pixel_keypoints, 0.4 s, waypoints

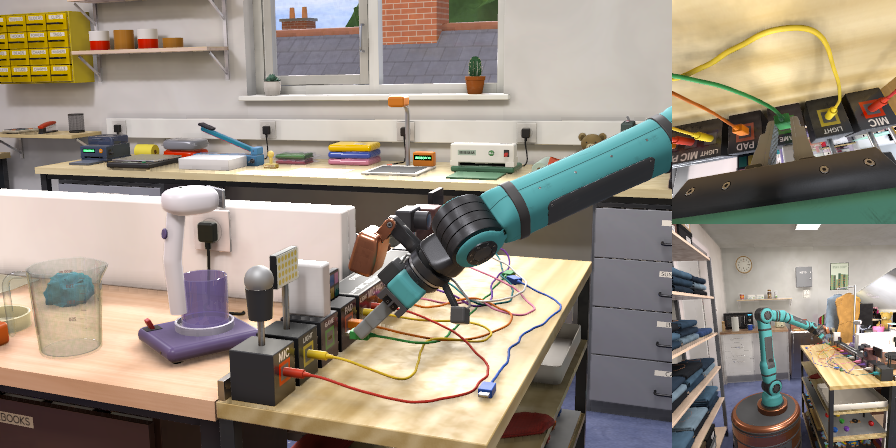R 46 158 1304, -64 66 38, -35 19 -92, 19. Base. Camera 471, -3 -98 -19

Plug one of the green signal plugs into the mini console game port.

R571591502523661498518666512 B500500500
